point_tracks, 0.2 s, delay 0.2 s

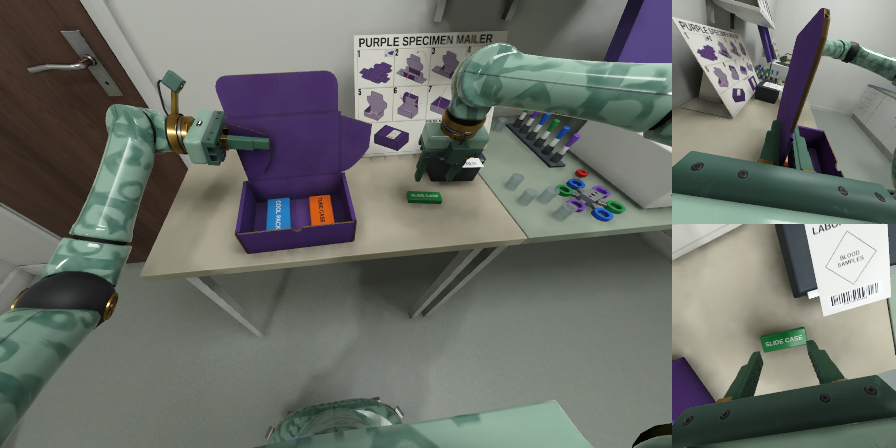R 228 -112 519, 1 53 85, 100 2 -3, 61. L -142 -163 438, 98 0 21, 13 78 -61, 11. Base. Head -7 52. Camera 421, 0 -61 -79
0: (456.4, 128.7, 0.417)
1: (415.5, 174.2, 0.520)
2: (451.1, 174.8, 0.518)
10: (194.4, 134.5, 0.413)
11: (261.8, 144.2, 0.428)
12: (263.0, 135.4, 0.447)
base: (0.000, 0.000, 0.000)
head: (-0.120, 0.908)

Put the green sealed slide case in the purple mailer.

0: (444.2, 153.9, 0.459)
1: (400.4, 191.1, 0.563)
2: (450.0, 192.2, 0.559)
10: (194.2, 134.4, 0.413)
11: (261.8, 143.8, 0.429)
12: (262.8, 135.5, 0.446)
